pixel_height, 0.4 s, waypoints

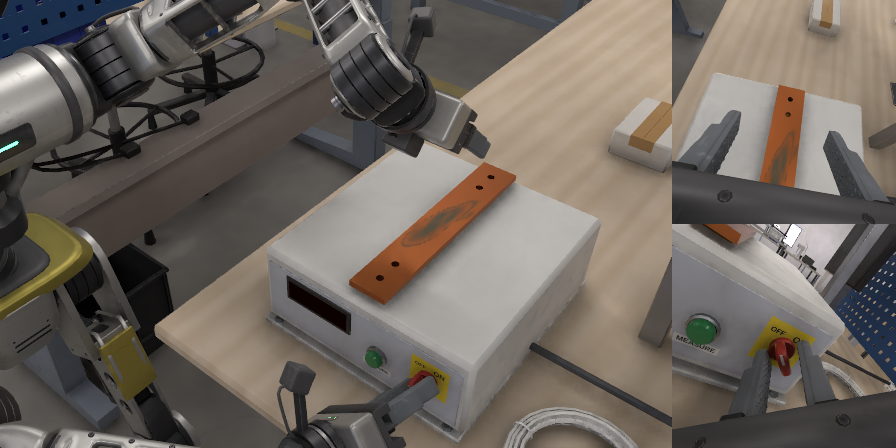R 89 648 486, 76 9 65, 50 -72 -49, 27. L 131 469 718, 47 67 57, 77 0 -63, 80. Camera 725, 0 65 76, 100 0 0

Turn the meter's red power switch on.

R416390077502500501473 L446133255
